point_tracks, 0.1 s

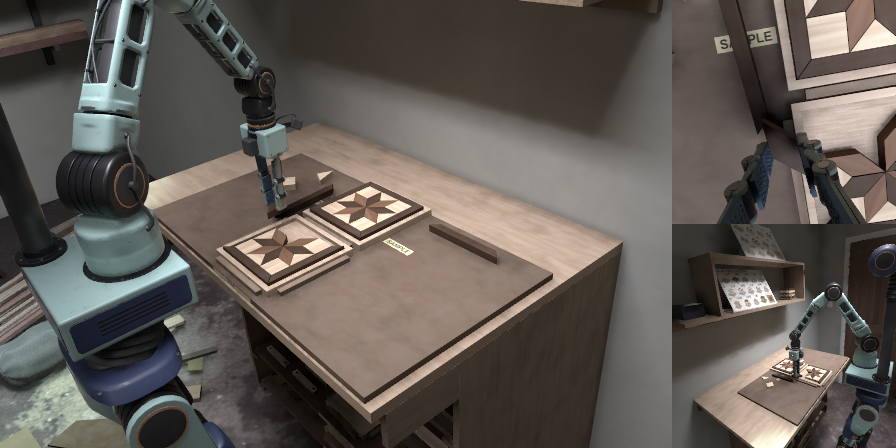R -143 -60 1427, 10 86 50, 67 31 -67, 30. Base. Camera 736, -10 -86 -50
0: (265.7, 150.2, 1.367)
1: (267.3, 194.4, 1.444)
2: (280.3, 200.5, 1.410)
base: (0.000, 0.000, 0.000)

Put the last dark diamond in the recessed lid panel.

0: (275.9, 159.9, 1.319)
1: (278.2, 205.7, 1.393)
2: (288.9, 211.6, 1.363)
